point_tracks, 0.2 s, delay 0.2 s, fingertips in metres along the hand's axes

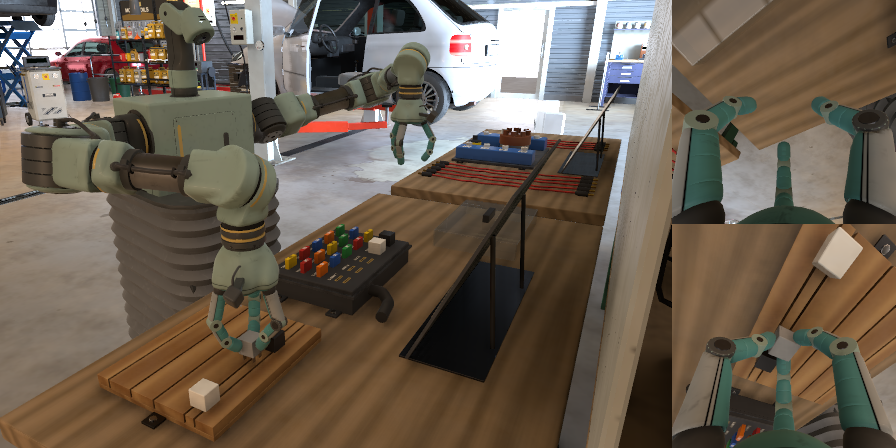R -124 166 739, 0 94 34, -87 -17 47, 24, tips 0 -18 144, 19 10 145, -18 10 145. L 189 -179 1341, 1 94 34, -49 30 -82, 71, tips 0 43 146, 37 -22 146, -37 -22 146. Base. Camera 1334, -1 -94 -34
0: (244.4, 261.9, 0.698)
1: (261.9, 341.3, 0.729)
2: (237.9, 333.1, 0.750)
3 thumb: (0.000, -0.018, 0.144)
4 index: (0.019, 0.010, 0.145)
5 middle: (-0.018, 0.010, 0.145)
10: (408.7, 109.0, 1.299)
11: (400.0, 158.6, 1.304)
12: (413.0, 152.0, 1.378)
13 thumb: (0.000, 0.043, 0.146)
14 index: (0.037, -0.022, 0.146)
15 middle: (-0.037, -0.022, 0.146)
base: (0.000, 0.000, 0.000)

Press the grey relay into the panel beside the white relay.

0: (274.2, 211.2, 0.735)
1: (289.1, 288.7, 0.767)
2: (264.8, 281.6, 0.788)
3 thumb: (0.000, 0.011, 0.125)
4 index: (-0.022, -0.012, 0.108)
5 middle: (0.023, -0.012, 0.108)
10: (408.6, 108.9, 1.300)
11: (399.9, 158.5, 1.303)
12: (413.0, 151.9, 1.378)
14 index: (0.038, -0.022, 0.146)
15 middle: (-0.038, -0.022, 0.146)
